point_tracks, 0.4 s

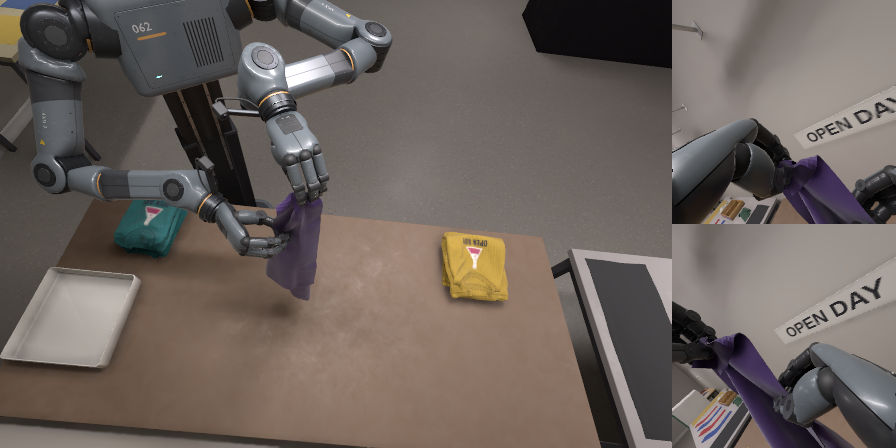R -107 18 642, 94 4 35, 14 87 -48, 2, tips 17 38 122, 24 57 124, 6 57 124, -13 54 121. L -60 -51 552, 18 83 52, -46 -39 79, 0, tips 17 -45 120, 25 -58 124, 6 -58 123, -13 -54 121. Base. Camera 1085, 7 -49 -87
0: (220.0, 229.7, 0.600)
1: (282.2, 227.1, 0.647)
2: (282.9, 236.7, 0.637)
3: (0.017, 0.038, 0.122)
4: (0.024, 0.057, 0.124)
5: (0.006, 0.057, 0.124)
6: (-0.013, 0.054, 0.121)
10: (282.5, 125.9, 0.490)
11: (298.6, 192.1, 0.560)
12: (302.9, 195.8, 0.544)
13: (0.017, -0.045, 0.120)
14: (0.025, -0.058, 0.124)
15: (0.006, -0.058, 0.123)
16: (-0.013, -0.054, 0.121)
base: (0.000, 0.000, 0.000)

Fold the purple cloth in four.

0: (208.8, 231.5, 0.596)
1: (270.8, 230.3, 0.654)
2: (271.6, 239.4, 0.643)
3: (0.017, 0.039, 0.122)
4: (0.025, 0.056, 0.123)
6: (-0.013, 0.053, 0.121)
10: (282.8, 125.6, 0.490)
11: (299.0, 191.9, 0.560)
12: (303.3, 195.5, 0.544)
13: (0.020, -0.062, 0.112)
14: (0.024, -0.044, 0.118)
15: (0.006, -0.052, 0.121)
